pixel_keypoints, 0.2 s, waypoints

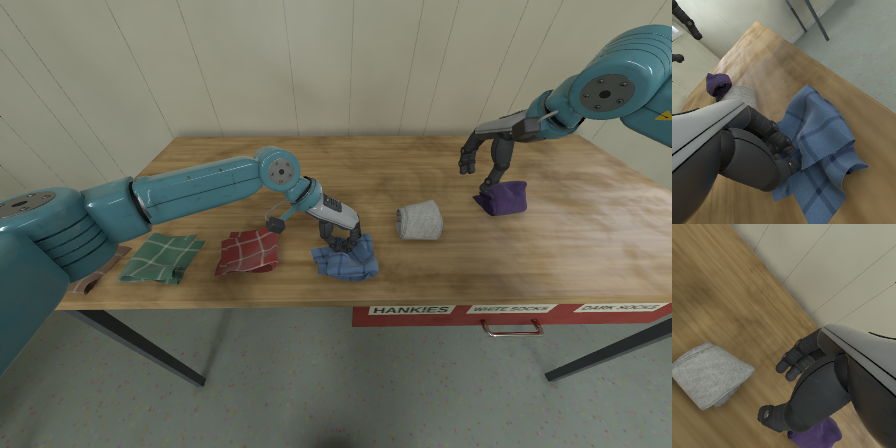R 270 -93 466, 0 70 71, -18 -70 69, 44, tips 15 17 124, 21 76 125, 4 77 125. L 7 51 530, 1 71 70, -100 6 -4, 0, tips 16 -44 122, 22 -58 125, 4 -57 125. Base. Head 0 45. Camera 1227, 0 -71 -71

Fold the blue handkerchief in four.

R669332500649443496628413504t500500500i500500500m500500500 L503463482t504471484i497522489m501510495 B500500500
